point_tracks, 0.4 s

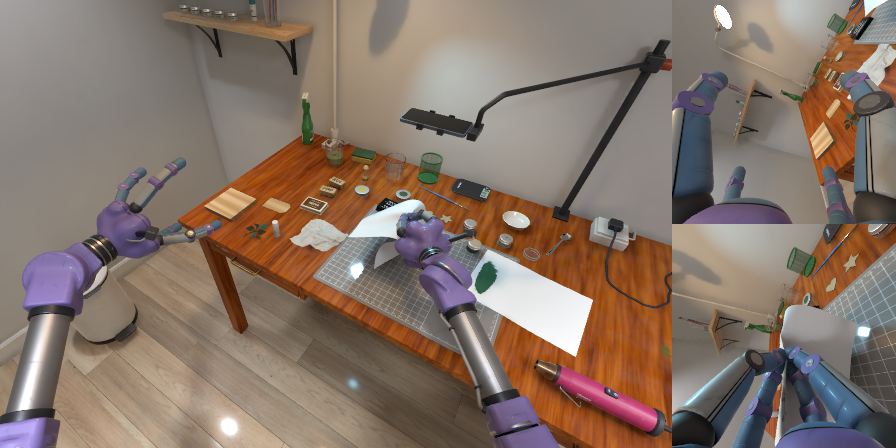R 200 -10 922, -8 -47 88, -44 81 39, 0, tips 0 -6 179, 11 3 183, 2 12 183, -10 1 183. L -371 -58 786, 43 -56 71, 83 56 -7, 195, tips 0 110 179, 110 0 179, 0 -110 179, -110 0 179. Camera 785, 0 -74 -68
0: (421.6, 242.0, 0.817)
1: (410.0, 216.2, 0.918)
2: (406.2, 222.2, 0.926)
3: (0.000, -0.006, 0.179)
4: (0.011, 0.003, 0.183)
5: (0.002, 0.012, 0.183)
6: (-0.010, 0.001, 0.183)
10: (131.9, 227.4, 0.701)
11: (213.2, 223.9, 0.779)
12: (139.6, 173.0, 0.793)
13: (0.000, 0.110, 0.179)
14: (0.110, 0.000, 0.179)
15: (0.000, -0.110, 0.179)
16: (-0.110, 0.000, 0.179)

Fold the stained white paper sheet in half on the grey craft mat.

0: (428.1, 265.5, 0.852)
1: (416.7, 240.5, 0.957)
2: (413.7, 246.4, 0.965)
3: (0.000, 0.027, 0.153)
4: (-0.043, 0.000, 0.137)
5: (0.000, -0.041, 0.137)
6: (0.044, 0.000, 0.137)
10: (132.0, 227.4, 0.701)
11: (213.3, 223.9, 0.779)
12: (139.7, 173.1, 0.793)
